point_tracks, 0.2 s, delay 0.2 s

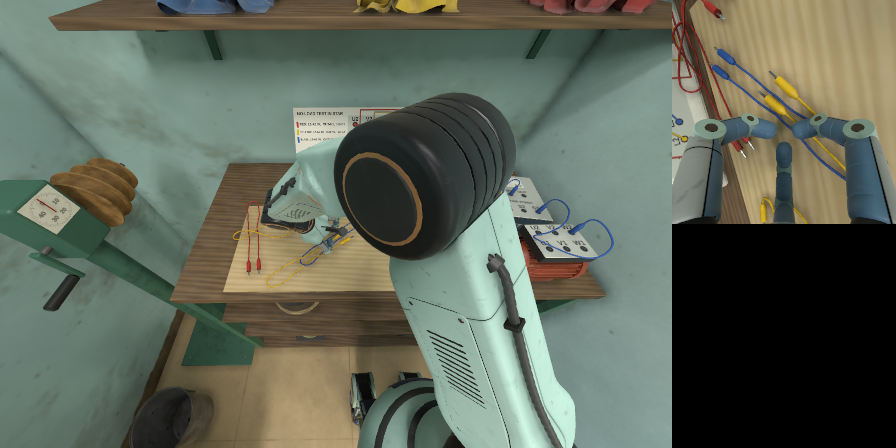R -20 35 696, 38 25 89, -65 76 6, 20, tips 0 -18 132, 15 9 132, -15 9 133. Base. Camera 1521, 0 -60 -80
0: (310.0, 224.6, 0.589)
1: (332.7, 229.4, 0.695)
2: (324.4, 239.0, 0.697)
3: (0.000, -0.018, 0.132)
4: (0.015, 0.009, 0.132)
5: (-0.015, 0.009, 0.133)
base: (0.000, 0.000, 0.000)

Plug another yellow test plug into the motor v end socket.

0: (312.9, 225.6, 0.597)
1: (335.0, 230.0, 0.702)
2: (326.7, 239.5, 0.705)
3: (0.000, -0.018, 0.133)
5: (-0.016, 0.009, 0.133)
